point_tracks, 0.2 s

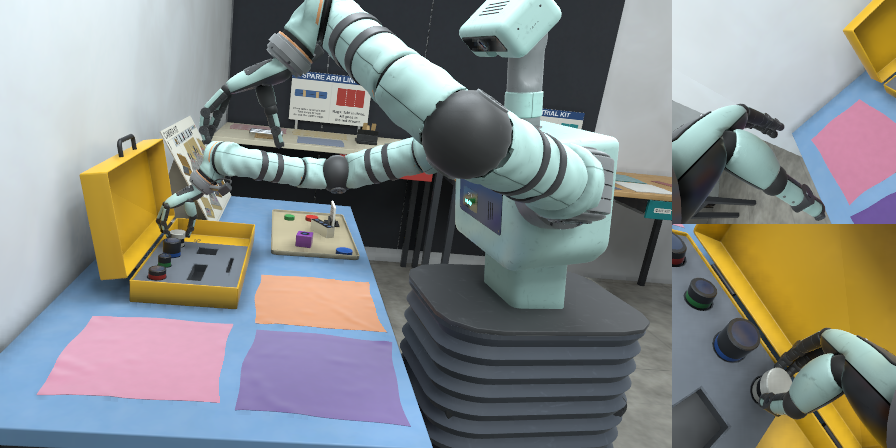R -364 20 1292, -11 95 29, -96 -2 -29, 29, tips 13 17 104, 18 58 105, 3 59 105. L -129 -120 790, -10 96 28, 98 5 19, 81, tips 13 10 103, 18 -89 104, 3 -90 105. Base. Camera 488, 11 -96 -28
0: (177.9, 180.9, 1.257)
1: (187.4, 231.9, 1.299)
2: (165.4, 231.5, 1.285)
3: (0.013, 0.017, 0.104)
4: (0.018, 0.058, 0.105)
5: (0.003, 0.059, 0.105)
10: (248.1, 48.1, 0.757)
11: (278.6, 140.0, 0.800)
12: (206.0, 134.2, 0.780)
13: (0.013, 0.010, 0.103)
14: (0.018, -0.089, 0.104)
15: (0.003, -0.090, 0.105)
base: (0.000, 0.000, 0.000)

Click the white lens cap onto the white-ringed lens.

0: (177.7, 183.8, 1.259)
1: (183.8, 234.5, 1.299)
2: (168.8, 234.4, 1.289)
3: (0.015, 0.050, 0.092)
4: (0.017, 0.037, 0.098)
5: (0.004, 0.046, 0.101)
10: (248.1, 48.1, 0.757)
11: (278.6, 140.1, 0.800)
12: (206.0, 134.2, 0.780)
